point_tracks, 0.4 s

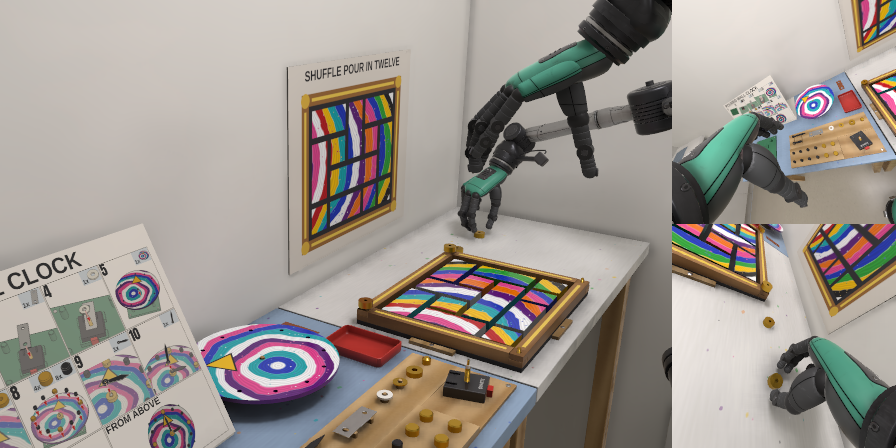R 339 2 1728, -2 95 31, -89 12 -43, 34, tips 15 22 125, 24 71 125, 7 71 126, -10 40 66, -22 39 59. L 214 -67 801, -1 95 32, 96 10 -26, 96, tips 15 12 123, 21 -106 124, 4 -106 125, -13 -107 122, -28 -104 102. Base. Camera 574, 1 -95 -32
0: (483.7, 174.2, 1.690)
1: (488.8, 222.4, 1.740)
2: (470.2, 225.3, 1.716)
3: (0.015, 0.022, 0.125)
4: (0.024, 0.071, 0.125)
5: (0.007, 0.071, 0.126)
6: (-0.010, 0.040, 0.066)
7: (-0.022, 0.039, 0.059)
10: (543.3, 48.9, 0.763)
11: (588.1, 166.1, 0.786)
12: (478.2, 157.7, 0.817)
13: (0.015, 0.012, 0.123)
14: (0.021, -0.106, 0.124)
15: (0.004, -0.106, 0.125)
16: (-0.013, -0.107, 0.122)
17: (-0.028, -0.104, 0.102)
base: (0.000, 0.000, 0.000)

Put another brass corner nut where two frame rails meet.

0: (483.4, 177.5, 1.693)
1: (488.6, 225.5, 1.742)
2: (469.9, 228.5, 1.719)
5: (0.006, 0.072, 0.126)
6: (-0.010, 0.040, 0.065)
7: (-0.021, 0.040, 0.059)
10: (543.6, 48.8, 0.763)
11: (588.4, 166.1, 0.786)
12: (478.4, 157.7, 0.817)
